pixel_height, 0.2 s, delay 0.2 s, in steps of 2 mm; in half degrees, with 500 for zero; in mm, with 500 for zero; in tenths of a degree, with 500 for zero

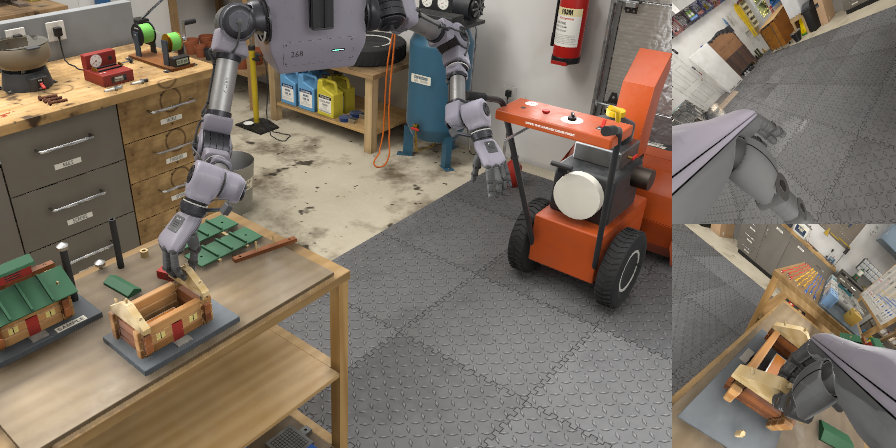R -354 867 1316, 5 100 4, -66 7 -74, 12, tips 15 35 124, 22 61 125, 5 61 125, -12 42 56, -28 40 51. L 441 906 1836, 0 100 0, -35 0 94, 96, tips 15 12 123, 26 -105 124, 5 -106 125, -16 -106 122, -40 -102 103. Base. Camera 1755, 0 49 87, 100 1 0

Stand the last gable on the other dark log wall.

R186273440499500501488t506536482i498479491m500480490r500501499l500500501 L483185424
